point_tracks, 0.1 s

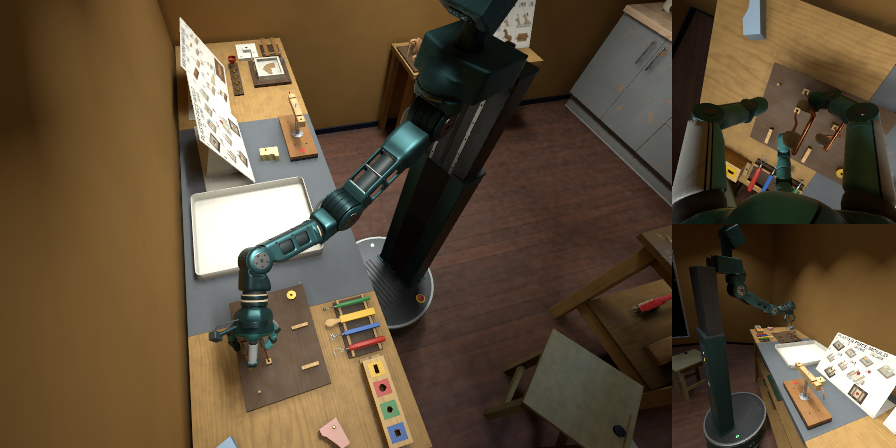R -205 316 839, -15 84 52, -18 -55 82, 59, tips 0 -30 150, 35 20 152, -36 21 152. Base. Camera 1863, 6 -57 -82
0: (252.7, 317.9, 0.777)
1: (251.2, 365.8, 0.807)
2: (251.9, 338.5, 0.872)
3: (0.000, -0.030, 0.150)
4: (0.035, 0.020, 0.152)
5: (-0.036, 0.021, 0.152)
base: (0.000, 0.000, 0.000)

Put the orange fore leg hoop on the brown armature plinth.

0: (252.5, 317.5, 0.774)
1: (251.1, 362.8, 0.811)
2: (251.6, 340.6, 0.863)
4: (0.022, 0.012, 0.149)
5: (-0.023, 0.013, 0.149)
